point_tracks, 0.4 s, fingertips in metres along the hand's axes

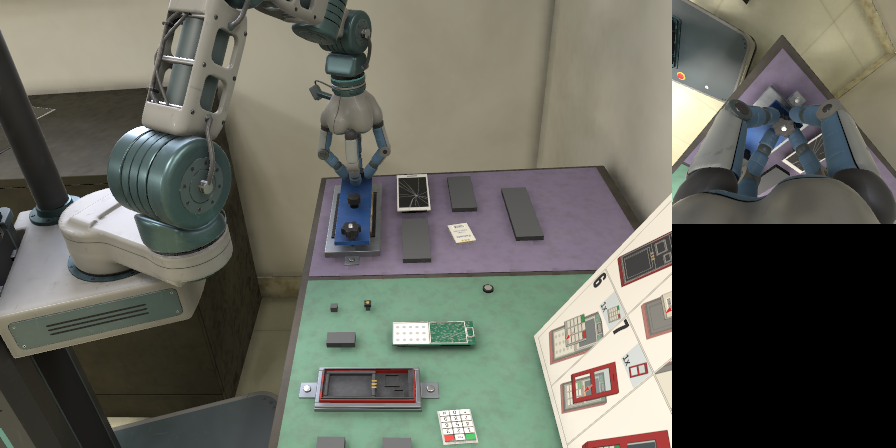R 38 -101 1096, 10 83 55, 99 -4 -11, 22, tips 0 -20 156, 23 0 157, 0 21 156, -23 0 157. Base. Camera 579, -9 -83 -55
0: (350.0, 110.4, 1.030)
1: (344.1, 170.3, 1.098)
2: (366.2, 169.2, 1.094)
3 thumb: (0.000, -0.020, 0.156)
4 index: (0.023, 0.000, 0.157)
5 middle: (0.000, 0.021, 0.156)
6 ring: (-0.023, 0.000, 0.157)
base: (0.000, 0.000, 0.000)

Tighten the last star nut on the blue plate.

0: (350.1, 110.1, 1.029)
1: (350.8, 167.1, 1.105)
2: (359.2, 172.2, 1.085)
3 thumb: (0.000, -0.012, 0.152)
4 index: (0.005, 0.000, 0.148)
5 middle: (0.000, 0.005, 0.149)
6 ring: (-0.005, 0.000, 0.148)
